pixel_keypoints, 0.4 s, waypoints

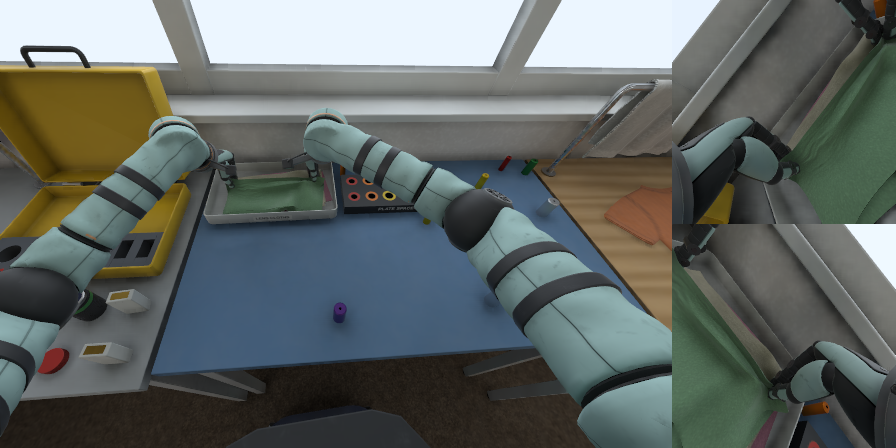R -59 -126 652, -3 61 79, -24 -78 58, 0, tips 12 31 106, 18 42 105, 3 40 107. L -260 -105 632, -3 61 79, -4 79 -61, 0, tips 14 -31 105, 17 -43 106, 3 -41 104. Base. Head -8 38. Camera 491, 4 -61 -79

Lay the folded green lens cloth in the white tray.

R474367522477433515476422522t501515496i499493497m501494497 L382376517396440515398432515t500490497i499507498m500501499 B500501500 E499500
